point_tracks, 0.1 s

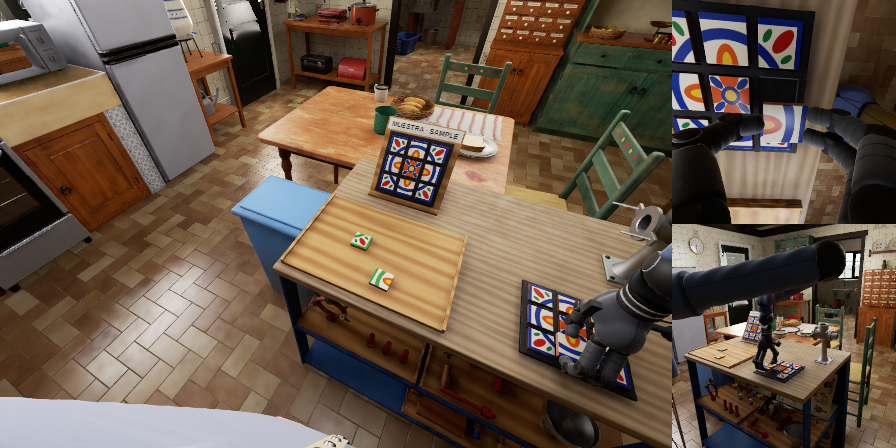R 489 261 577, -1 72 70, -45 62 -64, 48, tips 0 -35 161, 15 35 164, -15 35 164. Base. Camera 646, -1 -71 -71
0: (611.4, 321.5, 0.493)
1: (569.2, 334.4, 0.599)
2: (572.3, 364.1, 0.555)
3: (0.000, -0.035, 0.161)
4: (0.015, 0.035, 0.164)
5: (-0.015, 0.035, 0.164)
base: (0.000, 0.000, 0.000)

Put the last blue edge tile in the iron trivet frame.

0: (622.5, 329.1, 0.493)
1: (579.4, 343.9, 0.594)
2: (582.4, 367.4, 0.560)
3: (0.000, -0.030, 0.159)
4: (0.015, 0.031, 0.163)
5: (-0.015, 0.031, 0.163)
